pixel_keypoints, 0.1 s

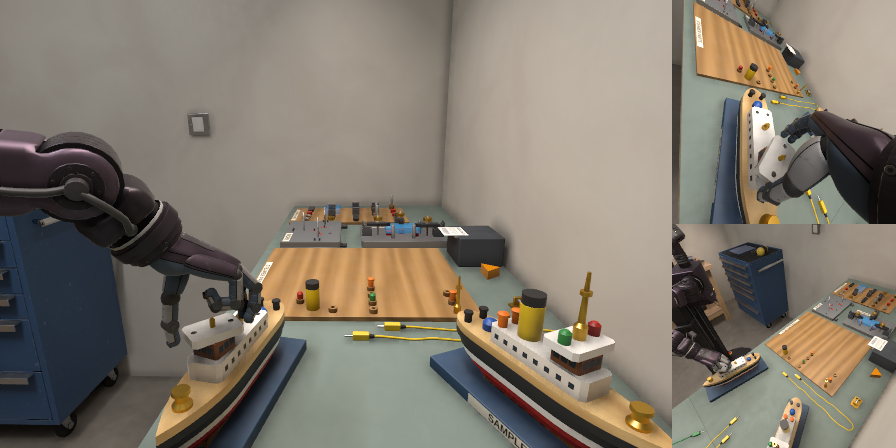R -137 110 435, 3 96 27, 78 -19 60, 69, tips 13 -2 104, 20 80 106, 5 80 105, -8 34 56, -18 33 50. Base. Camera 357, -1 -97 -26

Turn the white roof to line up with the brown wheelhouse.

R363490500338666505410628496t500506500i500496499m500495500r500500500l501500499 B500500500
